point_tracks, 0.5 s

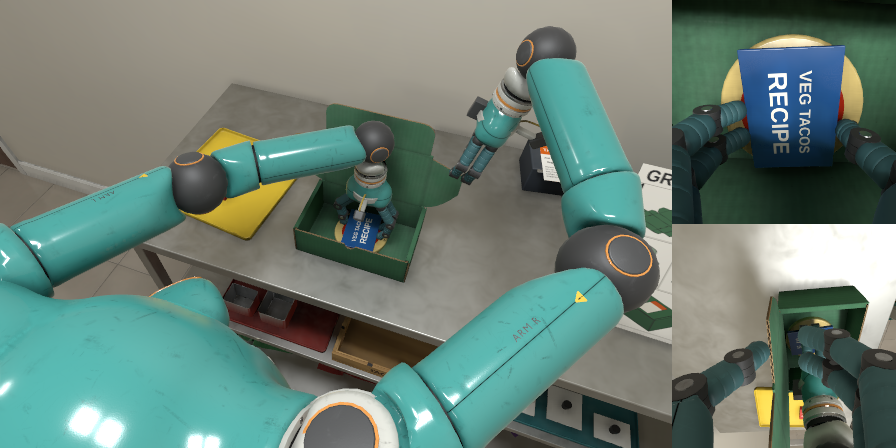R 226 -103 780, -23 52 83, -38 73 -56, 21, tips 0 -20 146, 12 19 146, -12 19 147. L 63 3 939, 0 61 79, -94 -28 21, 67, tips 0 49 145, 12 -36 147, -12 -34 147. Base. Camera 1633, 0 -62 -79
0: (498.7, 116.2, 0.681)
1: (465.1, 157.2, 0.792)
2: (460.0, 172.6, 0.768)
3: (0.000, -0.020, 0.146)
4: (0.012, 0.019, 0.146)
5: (-0.012, 0.019, 0.147)
10: (368.2, 186.3, 0.844)
11: (345.5, 218.7, 0.948)
12: (384.2, 229.9, 0.930)
13: (0.000, 0.049, 0.145)
14: (0.012, -0.036, 0.147)
15: (-0.012, -0.034, 0.147)
base: (0.000, 0.000, 0.000)

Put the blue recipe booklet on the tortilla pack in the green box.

0: (498.3, 116.5, 0.682)
1: (464.8, 157.4, 0.793)
2: (459.7, 172.9, 0.769)
3: (0.000, -0.020, 0.145)
10: (368.0, 186.7, 0.845)
11: (341.1, 217.8, 0.951)
12: (388.6, 231.5, 0.929)
13: (0.000, 0.055, 0.145)
14: (0.012, -0.051, 0.147)
15: (-0.012, -0.048, 0.147)
